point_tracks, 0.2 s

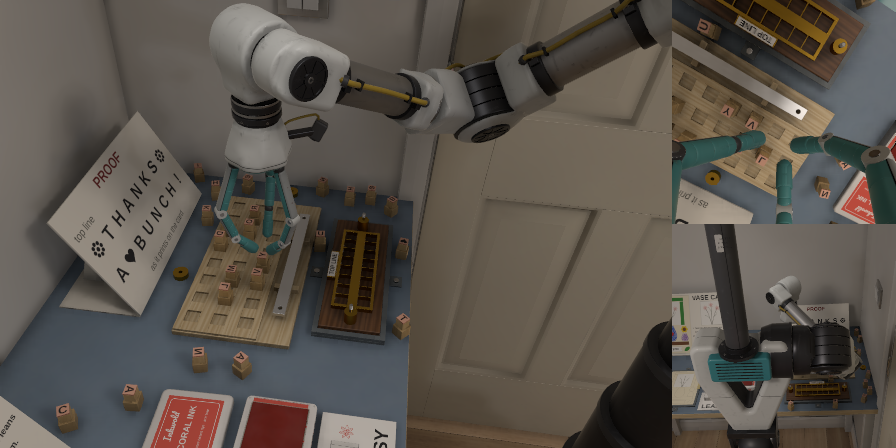R -104 27 809, -5 77 64, -12 63 -77, 23, tips 0 -27 200, 12 7 200, -12 7 200. Base. Camera 691, 5 -77 -64
0: (258.9, 172.5, 0.732)
1: (265.4, 232.0, 0.825)
2: (259.0, 251.6, 0.793)
3: (0.000, -0.027, 0.200)
4: (0.012, 0.007, 0.200)
5: (-0.012, 0.007, 0.200)
base: (0.000, 0.000, 0.000)

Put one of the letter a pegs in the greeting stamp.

0: (259.0, 172.5, 0.733)
1: (265.6, 232.1, 0.826)
2: (259.1, 251.6, 0.793)
3: (0.000, -0.026, 0.200)
4: (0.011, 0.007, 0.200)
5: (-0.011, 0.007, 0.200)
base: (0.009, 0.051, -0.044)
